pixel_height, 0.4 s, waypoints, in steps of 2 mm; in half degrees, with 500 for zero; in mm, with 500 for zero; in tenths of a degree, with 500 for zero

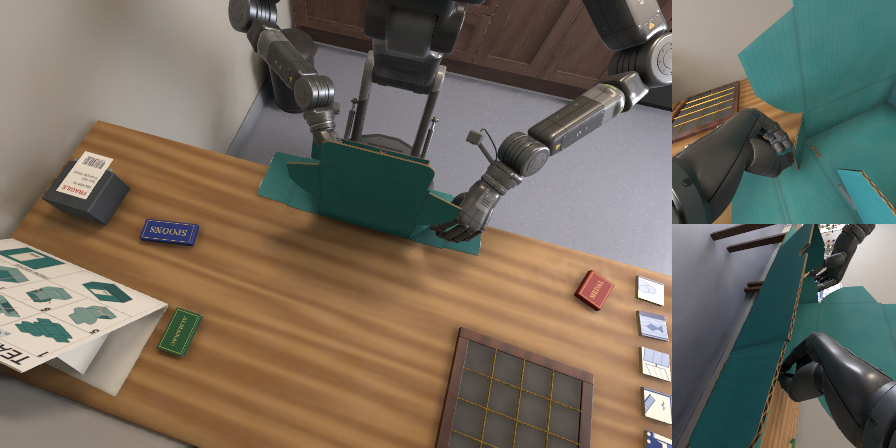R -13 737 427, -34 72 -61, 85 -4 -53, 0, tips 7 42 121, 17 52 123, 7 45 63, -10 43 56, -22 42 51. L 242 721 326, -45 89 2, 36 16 92, 6, tips 15 -36 124, 21 -58 126, 4 -57 125, -12 -58 122, -28 -60 109. Base. Camera 1590, 1 91 41, 100 -1 0

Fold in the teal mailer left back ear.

R325189419504500501500t512529486i506473484m500500500r500500500l501499501 L418212435479507487499i499500500m500500500r500500500l500500500 B500500500
